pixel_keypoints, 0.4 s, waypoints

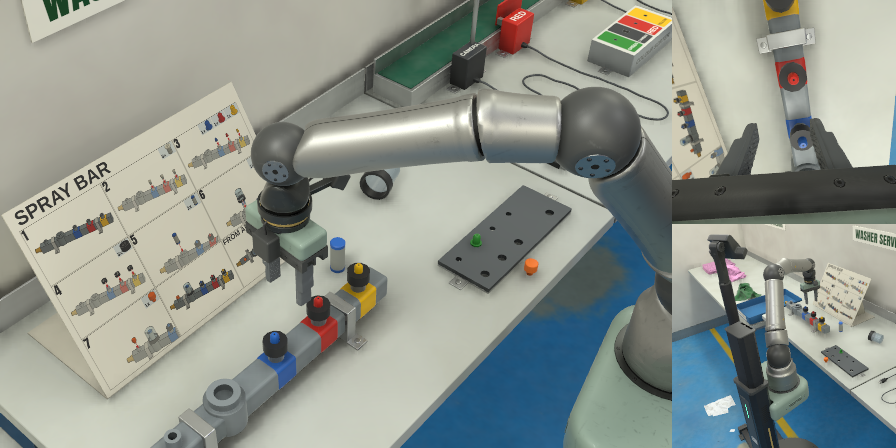R -66 82 1246, -1 75 67, 70 48 -53, 52. Base. Camera 1047, 0 -75 -67

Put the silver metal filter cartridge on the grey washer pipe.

R474441564451535545500537575 B500500500
